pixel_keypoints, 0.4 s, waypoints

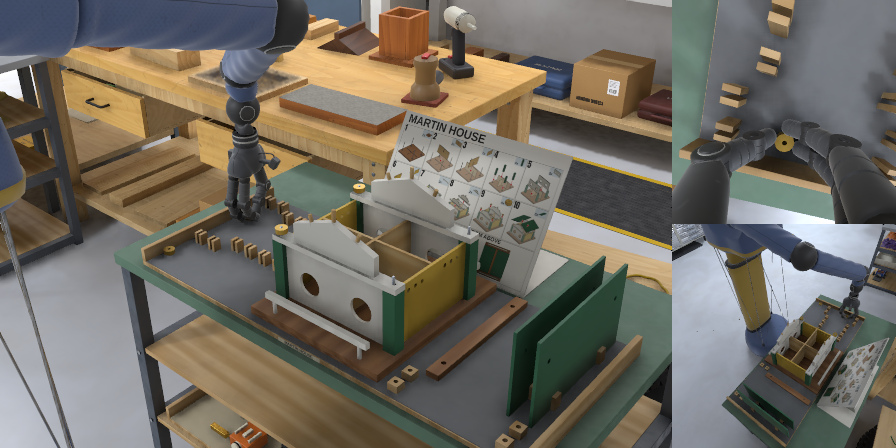R -203 -30 1989, 2 88 48, -49 43 -76, 13, tips 0 -22 176, 15 6 175, -15 22 178. Base. Camera 968, -3 -87 -49

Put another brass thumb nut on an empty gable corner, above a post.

R411413500420475502410486498t500495500i500504500m500507500 B500500500
